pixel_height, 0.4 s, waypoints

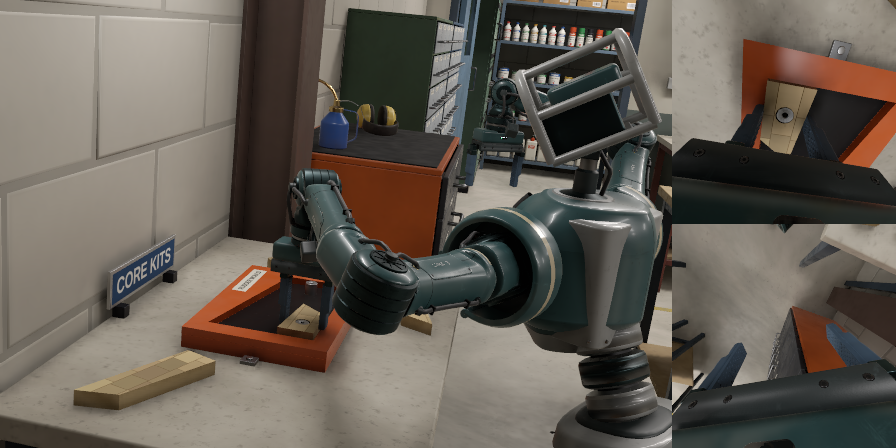R 400 326 1844, 0 100 0, -94 0 -34, 110. L -6 458 1190, -1 100 -1, -97 -1 25, 53. Base. Camera 509, 2 24 97, 100 -10 0

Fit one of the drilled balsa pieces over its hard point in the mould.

L303316051500500500515 B500500500
